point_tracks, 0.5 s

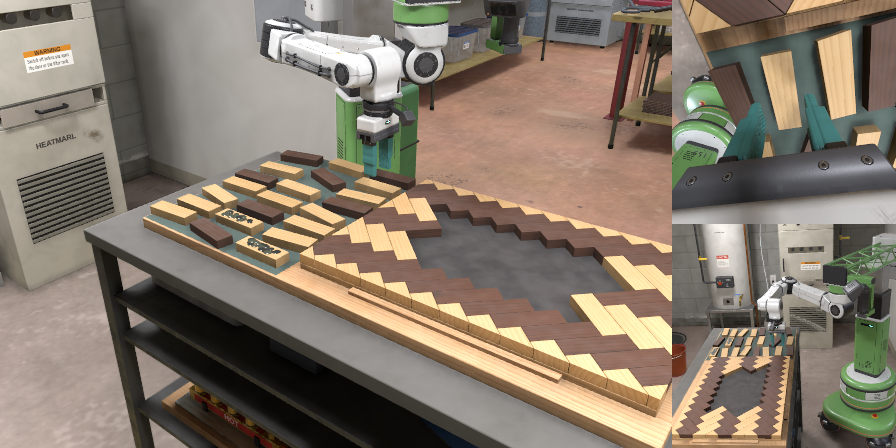R 94 -129 1425, 2 89 45, -63 36 -69, 46. Base. Camera 618, -2 -89 -45
0: (377.3, 113.6, 1.371)
1: (385.2, 161.2, 1.448)
2: (368.0, 170.0, 1.403)
base: (0.000, 0.000, 0.000)

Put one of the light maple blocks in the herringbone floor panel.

0: (377.1, 125.2, 1.382)
1: (384.9, 171.7, 1.459)
2: (367.9, 180.8, 1.414)
